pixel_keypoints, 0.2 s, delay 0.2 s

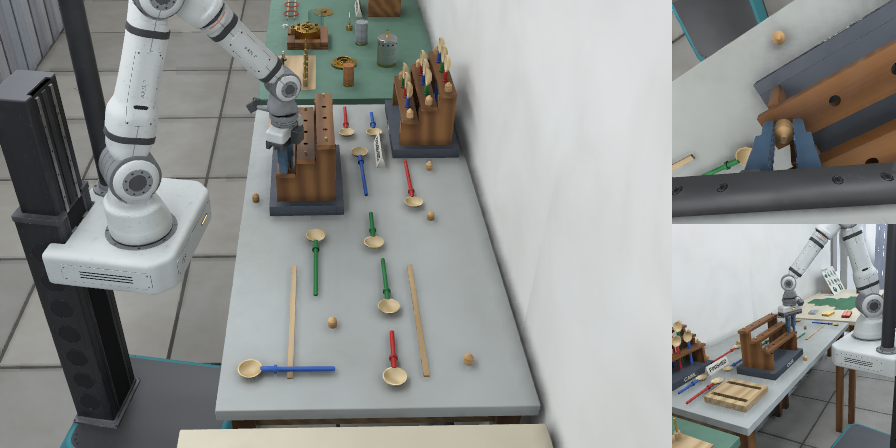R -124 -145 1825, 0 80 60, 39 -55 74, 18. Base. Camera 1969, 0 -80 -60

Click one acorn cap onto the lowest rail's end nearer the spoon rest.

R448351501448417505452411497 B500500500
